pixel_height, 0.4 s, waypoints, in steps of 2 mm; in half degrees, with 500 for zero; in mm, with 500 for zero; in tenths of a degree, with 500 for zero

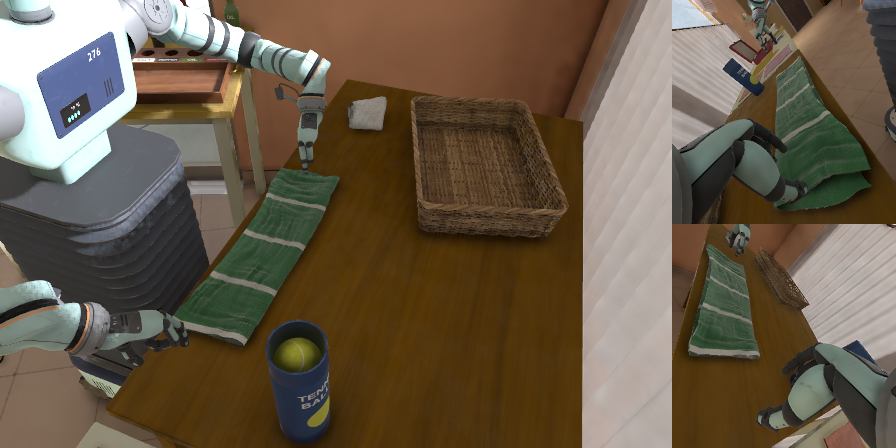R -255 618 363, 9 100 3, 91 -10 40, 36, tips 12 6 105, 13 72 105, 5 36 62. L -68 671 883, -1 100 -6, -1 6 100, 29, tips 12 -10 104, 13 -68 105, 5 -36 62. Base. Camera 1514, 0 70 71, 100 0 0

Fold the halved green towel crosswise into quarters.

R152361451500488501499t501499500i500500500m500500500 L311163415497532499499t500500500i500500500m500500500 B500500500
